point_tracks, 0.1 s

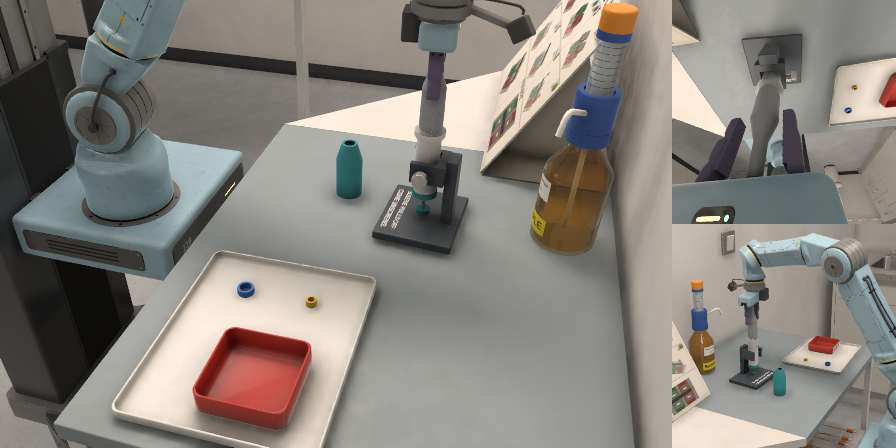R 119 -166 779, 0 81 58, -20 57 -80, 46. Camera 544, 0 -81 -59
0: (443.0, -14.9, 0.709)
1: (435.1, 76.1, 0.805)
2: (430.7, 97.9, 0.753)

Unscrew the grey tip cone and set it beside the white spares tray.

0: (438.8, -15.2, 0.711)
1: (436.9, 76.2, 0.805)
2: (421.6, 96.6, 0.756)
